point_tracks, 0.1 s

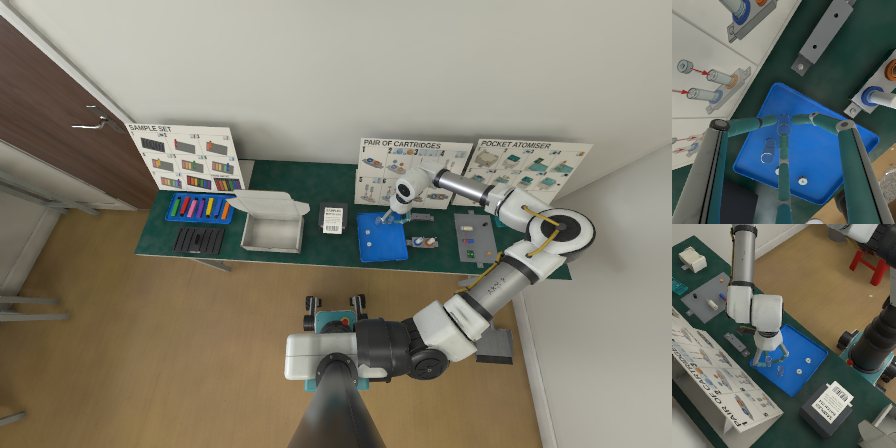R 240 -22 975, 1 36 93, 2 93 -36, 26, tips 0 -19 200, 17 10 199, -17 10 200. Base. Camera 942, 0 -36 -93
0: (397.2, 206.2, 0.863)
1: (389.6, 213.1, 0.983)
2: (390.8, 223.0, 0.967)
3: (0.000, -0.019, 0.200)
4: (0.017, 0.010, 0.199)
5: (-0.017, 0.010, 0.200)
base: (0.000, 0.000, 0.000)

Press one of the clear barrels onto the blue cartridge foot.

0: (397.1, 206.1, 0.864)
1: (389.7, 214.2, 0.982)
2: (390.6, 222.1, 0.969)
3: (0.000, -0.013, 0.200)
4: (0.014, 0.009, 0.199)
5: (-0.012, 0.007, 0.200)
